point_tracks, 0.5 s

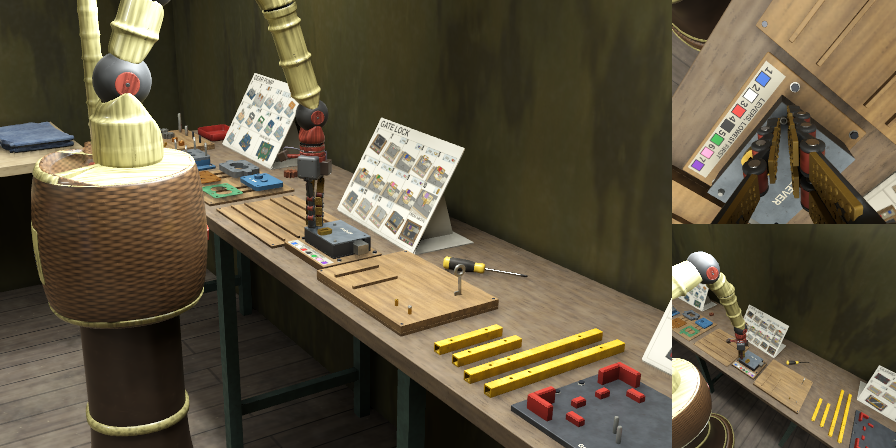R -59 -10 2239, 0 94 33, 32 -32 89, 7. Base. Camera 801, -1 -94 -33
0: (311.7, 174.5, 2.198)
1: (310.5, 220.6, 2.226)
2: (314.0, 217.4, 2.251)
base: (0.000, 0.000, 0.000)

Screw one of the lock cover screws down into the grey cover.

0: (309.0, 175.2, 2.194)
1: (306.1, 220.0, 2.234)
2: (313.8, 219.8, 2.234)
